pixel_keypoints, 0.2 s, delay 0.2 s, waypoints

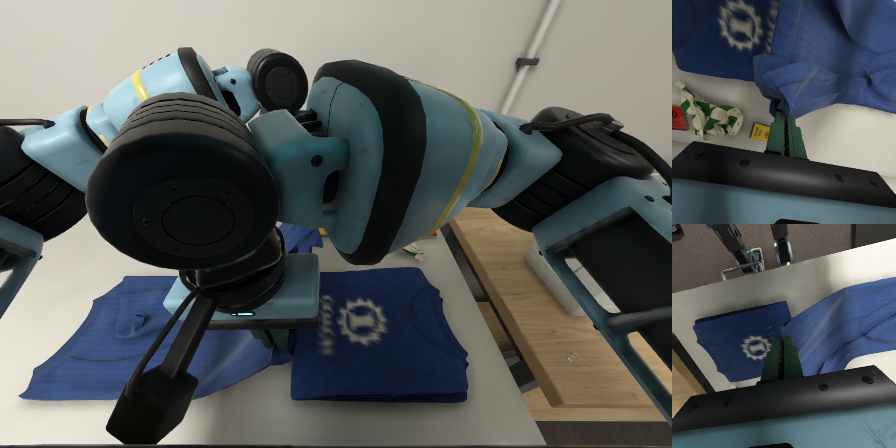R -70 129 259, 1 73 68, -100 2 -1, 4. L -81 -34 438, -1 74 67, -100 0 0, 2. Base. Head 0 42. Camera 1379, 0 -74 -67

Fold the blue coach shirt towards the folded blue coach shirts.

R469577509488664505472665506 L478385503478474503487474503 B500500500 E499500
